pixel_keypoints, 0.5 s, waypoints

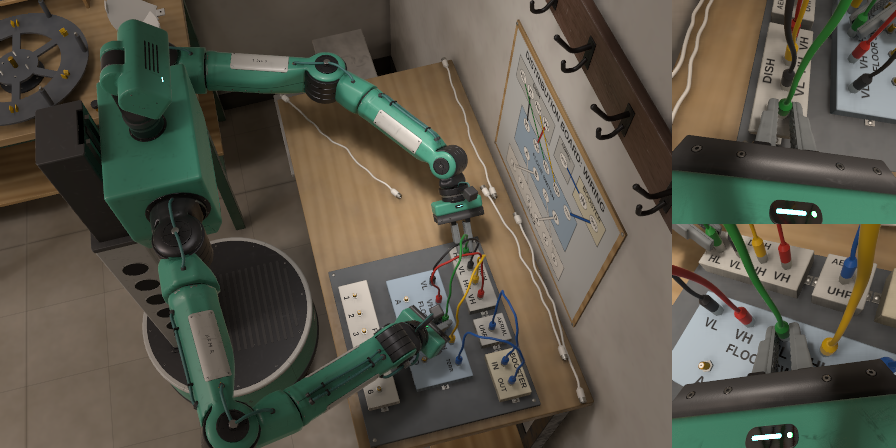R 242 219 1584, 60 -13 79, 67 61 -41, 13. L 305 56 1664, 22 95 20, -97 23 -4, 14. Base. Camera 1542, -9 -49 -87

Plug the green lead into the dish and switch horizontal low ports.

R578663500596630503615655497 L618461500616537499637530500 B500500500
